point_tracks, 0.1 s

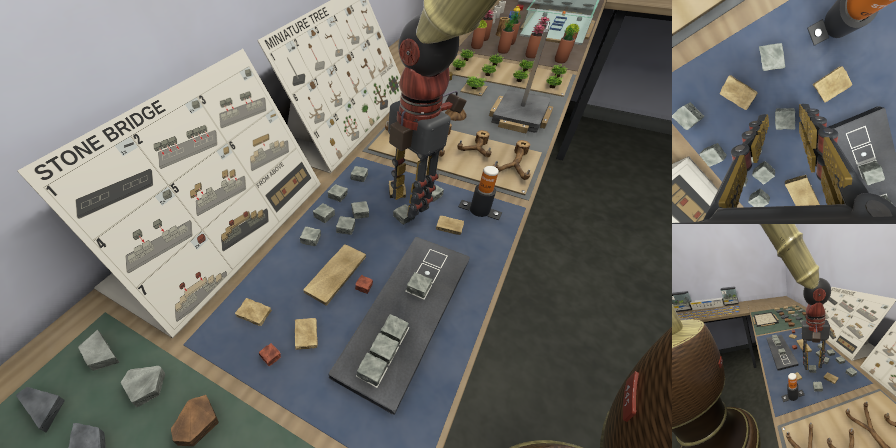R 134 -51 756, 3 71 70, 58 56 -59, 43. Base. Camera 545, -4 -72 -70
0: (414.2, 140.8, 0.672)
1: (395.7, 187.1, 0.775)
2: (418.9, 204.7, 0.737)
base: (0.000, 0.000, 0.000)

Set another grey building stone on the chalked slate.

0: (414.3, 145.5, 0.677)
1: (396.0, 190.8, 0.780)
2: (418.9, 208.6, 0.743)
